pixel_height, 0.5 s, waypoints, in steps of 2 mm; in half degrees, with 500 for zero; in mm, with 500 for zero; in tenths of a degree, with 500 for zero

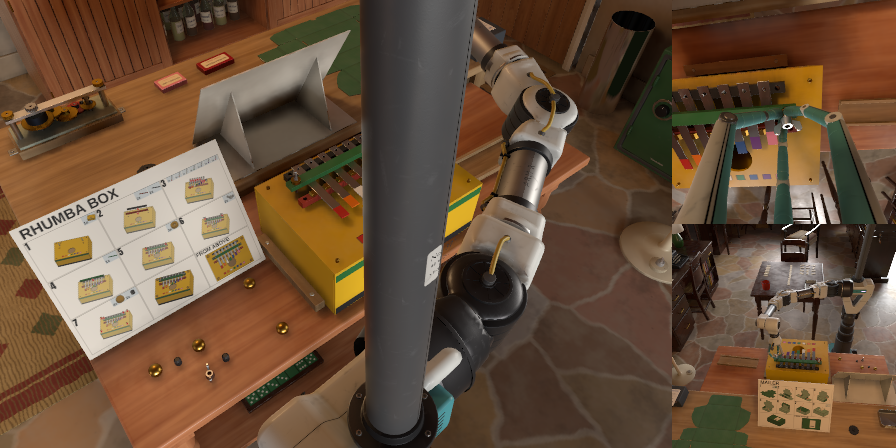R 139 796 1002, -3 100 -3, 100 3 3, 5, tips 0 -9 200, 9 1 200, -8 2 200. Base. Camera 1759, 0 76 66, 100 0 0

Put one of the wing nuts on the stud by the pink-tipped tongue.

R392123482500500500509t500517493i478491489m521490489 B500500500
